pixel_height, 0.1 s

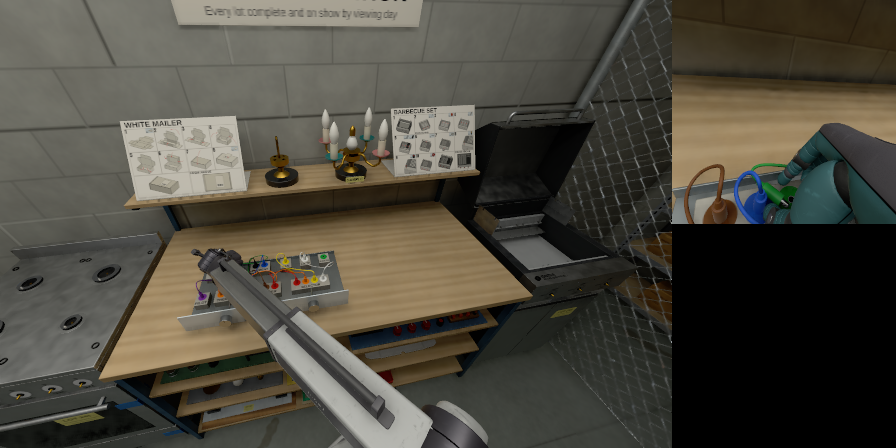R -466 774 697, -41 90 14, 41 4 91, 7, tips 15 29 122, 15 67 123, 6 36 87, -9 31 78, -18 32 70. Base. Camera 825, 0 61 79, 100 0 0

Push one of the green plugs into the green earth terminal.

R226267047500500500499t500500500i500500500m500500499r500500500l500500500 B500500500
